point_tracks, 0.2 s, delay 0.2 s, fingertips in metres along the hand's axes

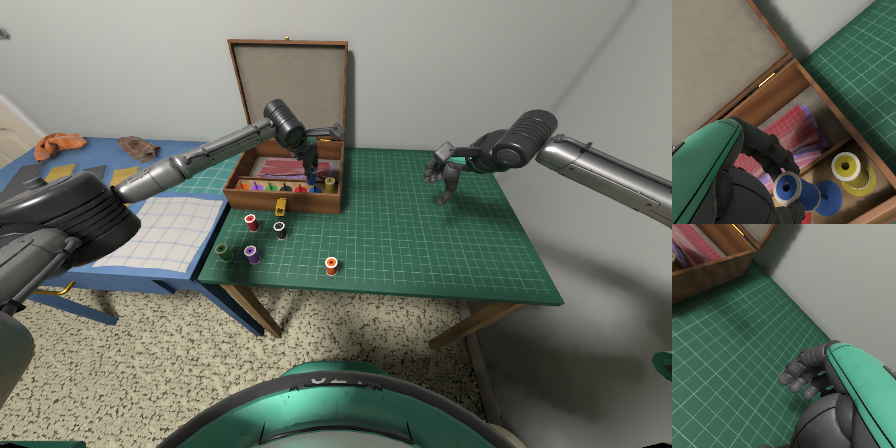R 239 -83 537, 0 61 80, -14 -79 60, 60, tips 15 9 124, 21 84 125, 4 85 126, -13 85 122, -28 87 110. L -73 -154 646, 1 63 78, -9 78 -62, 22, tips 14 -26 124, 25 -62 126, 7 -63 125, -10 -43 56, -22 -42 51. Base. Head 0 48. Camera 547, 0 -61 -79
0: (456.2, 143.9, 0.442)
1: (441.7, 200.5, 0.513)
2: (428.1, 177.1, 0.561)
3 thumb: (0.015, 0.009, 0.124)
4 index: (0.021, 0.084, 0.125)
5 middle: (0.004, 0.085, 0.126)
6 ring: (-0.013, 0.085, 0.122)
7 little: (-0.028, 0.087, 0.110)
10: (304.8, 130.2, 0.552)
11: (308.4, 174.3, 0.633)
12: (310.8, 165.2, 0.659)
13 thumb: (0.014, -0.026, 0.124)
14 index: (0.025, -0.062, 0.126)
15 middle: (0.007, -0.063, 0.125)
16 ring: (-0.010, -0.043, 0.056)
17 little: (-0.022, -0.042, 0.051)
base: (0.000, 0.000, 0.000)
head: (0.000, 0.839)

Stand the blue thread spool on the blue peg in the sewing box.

0: (456.2, 143.9, 0.442)
1: (441.6, 200.4, 0.513)
2: (428.1, 177.2, 0.561)
4 index: (0.021, 0.085, 0.125)
6 ring: (-0.012, 0.085, 0.122)
10: (306.9, 131.1, 0.557)
11: (310.7, 173.0, 0.642)
12: (312.1, 167.2, 0.659)
13 thumb: (0.017, -0.047, 0.118)
14 index: (0.022, -0.050, 0.122)
15 middle: (0.006, -0.054, 0.121)
17 little: (-0.021, -0.041, 0.051)
